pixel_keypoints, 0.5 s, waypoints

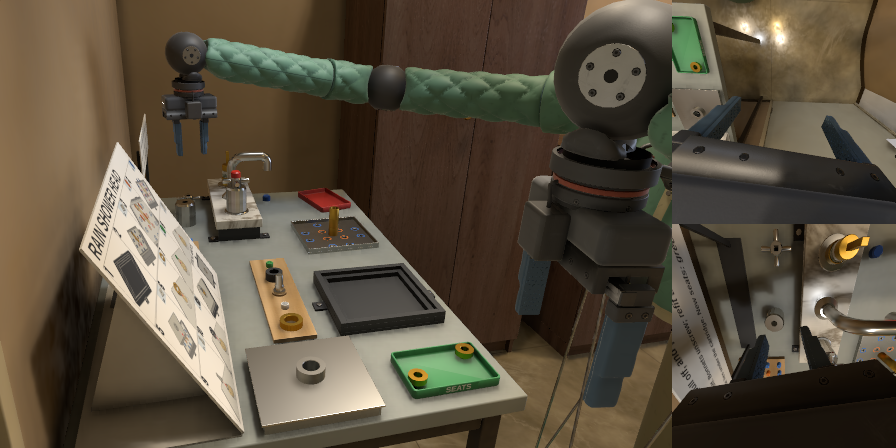R -327 -170 1216, -5 92 38, 88 -14 45, 44. L 181 93 429, -4 92 38, 9 38 -92, 110. Base. Camera 493, 5 -92 -38

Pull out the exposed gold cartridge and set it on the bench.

R378280554368359547391354556 L756461501767752500689609500 B500500500
